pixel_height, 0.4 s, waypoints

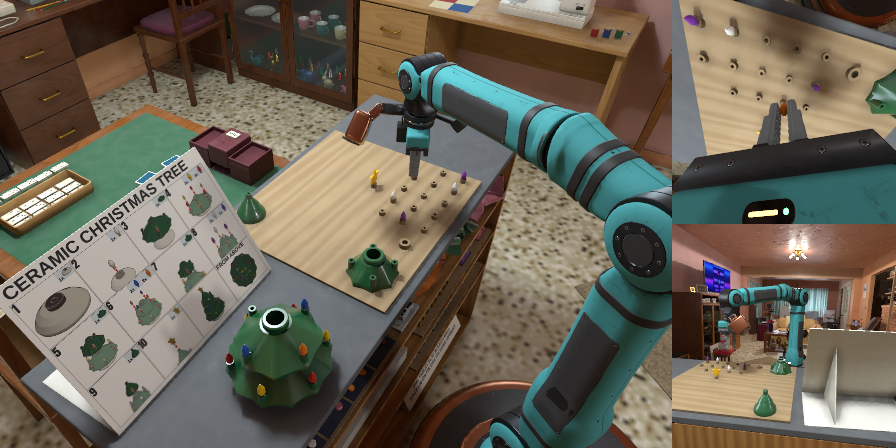R 172 692 946, 0 100 1, -12 1 -99, 11. Camera 812, 0 67 74, 100 1 0

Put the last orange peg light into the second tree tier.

R372196139499511501497
